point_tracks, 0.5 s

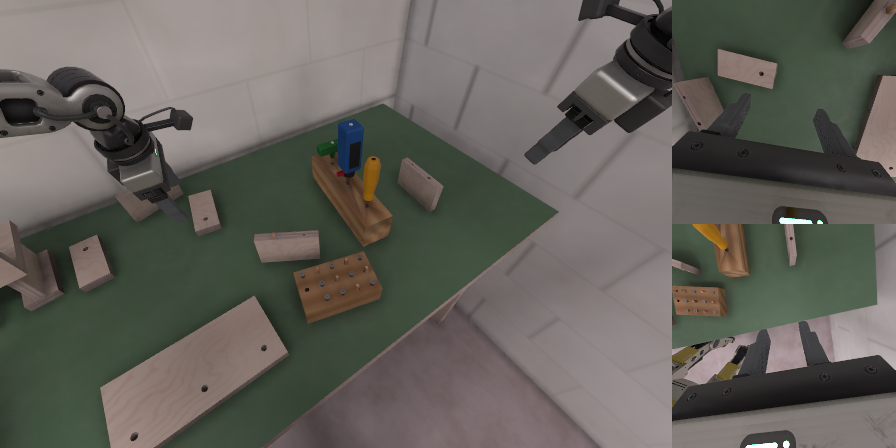R 291 -106 395, -14 41 90, 82 -46 34, 38. L -299 -50 536, 5 50 86, 42 77 -48, 82. Base. Head 0 50. Camera 538, 0 -64 -77
0: (642.6, 67.2, 0.287)
1: (534.0, 153.9, 0.385)
2: (558.2, 138.3, 0.405)
10: (132.8, 150.0, 0.432)
11: (179.5, 217.3, 0.511)
12: (171.2, 177.5, 0.560)
base: (0.000, 0.000, 0.000)
head: (0.008, 0.872)

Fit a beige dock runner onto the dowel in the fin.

0: (642.5, 67.2, 0.287)
1: (533.9, 153.9, 0.385)
2: (558.1, 138.2, 0.405)
10: (148.0, 152.8, 0.474)
11: (175.5, 217.3, 0.550)
12: (187.4, 176.3, 0.603)
head: (0.010, 0.872)
